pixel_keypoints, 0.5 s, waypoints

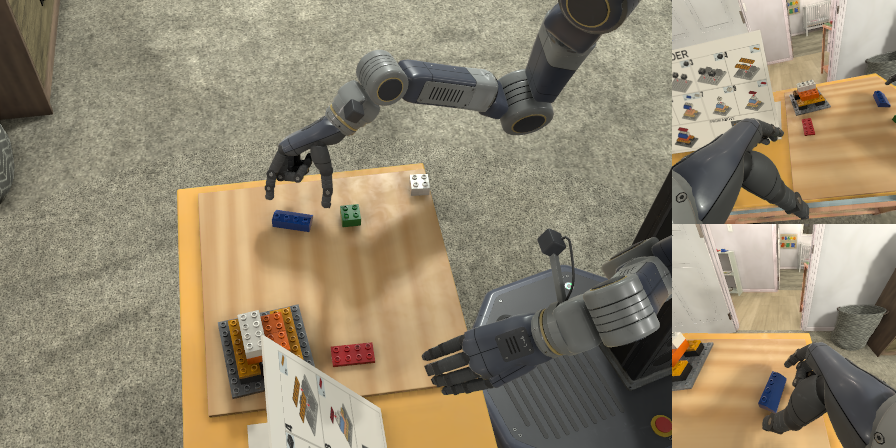R -63 -46 1324, -10 94 33, -98 -14 10, 54, tips 15 -1 125, 15 94 126, 6 44 74, -10 40 66, -21 39 59. L 181 164 1092, -16 22 96, 92 -31 22, 96, tips 15 12 123, 21 -106 124, 4 -106 125, -13 -107 122, -28 -104 102. Base. Camera 1103, 0 -59 -81

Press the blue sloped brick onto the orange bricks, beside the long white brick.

R468351499481462500440454500t500500500i500500500m500500499r500500500l500500500 L663670500668659500593703500 B511508500
